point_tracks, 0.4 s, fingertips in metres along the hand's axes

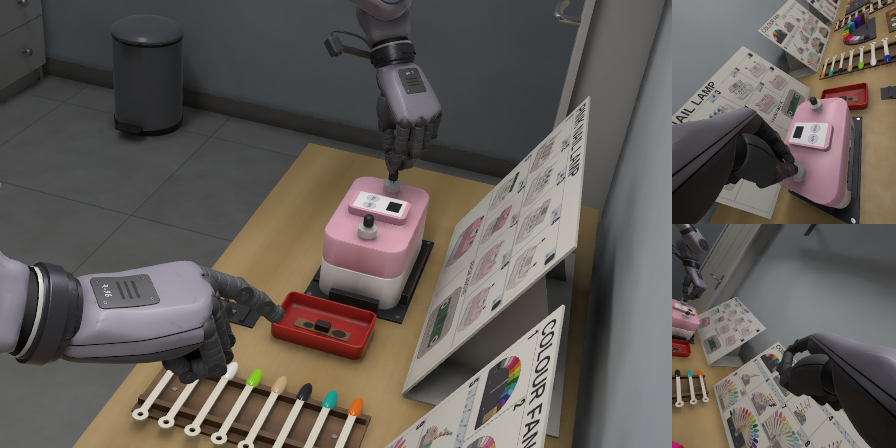R -97 109 690, 35 67 66, 84 -54 10, 0, tips 32 78 95, 26 110 122, 5 41 64, -11 37 59, -27 36 54. L 84 -91 1312, -9 84 53, -47 -51 72, 0, tips 15 -41 125, 21 -53 126, 5 -51 125, -11 -40 66, -27 -37 59. Base. Camera 759, 10 -84 -53
0: (129.9, 265.5, 0.611)
1: (197.3, 372.2, 0.689)
2: (219.5, 357.7, 0.691)
3 thumb: (0.032, 0.078, 0.095)
4 index: (0.026, 0.110, 0.122)
5 middle: (0.005, 0.041, 0.064)
6 ring: (-0.011, 0.037, 0.059)
7 little: (-0.027, 0.036, 0.054)
10: (403.8, 84.0, 1.249)
11: (389.3, 157.1, 1.320)
12: (396.4, 163.4, 1.305)
13 thumb: (0.015, -0.041, 0.125)
14 index: (0.021, -0.053, 0.126)
15 middle: (0.005, -0.051, 0.125)
16 ring: (-0.011, -0.040, 0.066)
17 little: (-0.027, -0.037, 0.059)
base: (0.000, 0.000, 0.000)

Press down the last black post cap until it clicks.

3 thumb: (0.032, 0.079, 0.095)
4 index: (0.027, 0.110, 0.122)
6 ring: (-0.011, 0.037, 0.058)
10: (402.6, 91.5, 1.254)
11: (388.2, 163.9, 1.325)
12: (395.2, 170.2, 1.311)
13 thumb: (0.016, -0.052, 0.121)
14 index: (0.021, -0.047, 0.123)
15 middle: (0.005, -0.044, 0.123)
16 ring: (-0.011, -0.040, 0.063)
17 little: (-0.027, -0.037, 0.056)
